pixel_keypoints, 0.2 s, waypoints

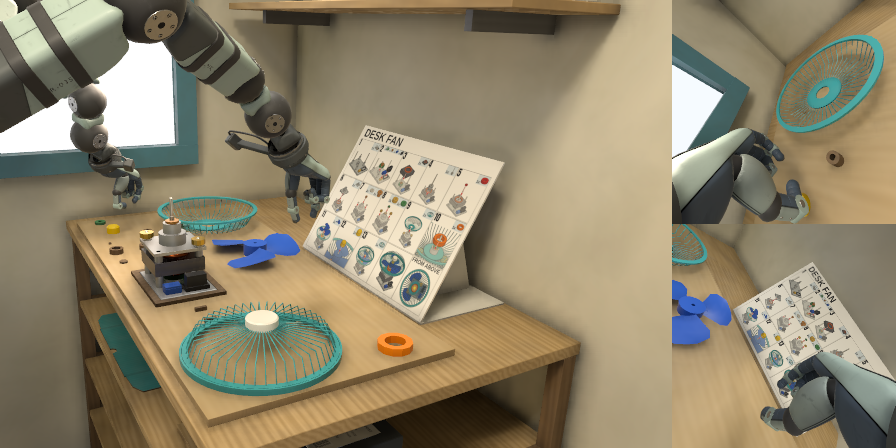R -53 -18 1078, -4 95 30, 67 -19 72, 17, tips 12 19 104, 13 60 106, 5 37 62, -9 34 55. L -454 -37 1394, -4 94 33, -27 31 -91, 17, tips 13 -18 90, 14 -60 90, 6 -36 62, -8 -34 55. Base. Camera 469, 4 -95 -30

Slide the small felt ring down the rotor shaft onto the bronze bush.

R470379500462486502475481498t500500500i499500500m500500500r500500499 L276394522275476520285468524t500503501i499497502m500500501r500500500 B500500500
